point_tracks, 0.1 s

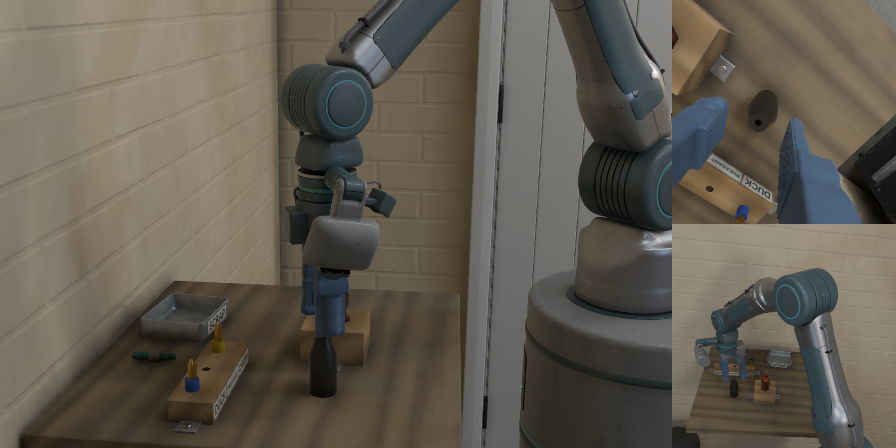R -8 111 979, 1 97 25, 26 24 -93, 46. Camera 449, 0 -97 -25
0: (327.0, 218.4, 0.949)
1: (320.5, 312.6, 1.010)
2: (335.8, 333.3, 0.948)

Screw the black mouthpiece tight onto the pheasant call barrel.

0: (326.0, 225.7, 0.951)
1: (319.5, 319.1, 1.013)
2: (334.7, 340.3, 0.951)
